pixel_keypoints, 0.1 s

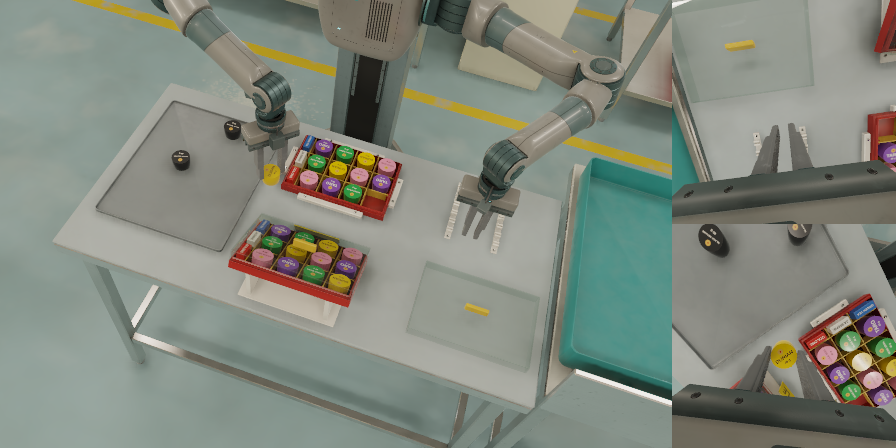R -164 -136 1513, -9 57 81, 88 -34 34, 46. L 330 17 1464, -9 57 81, -95 -30 11, 17. Base. Camera 1277, 8 -57 -81

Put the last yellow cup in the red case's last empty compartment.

R466370505457429503471409507 L647465500 B500500500
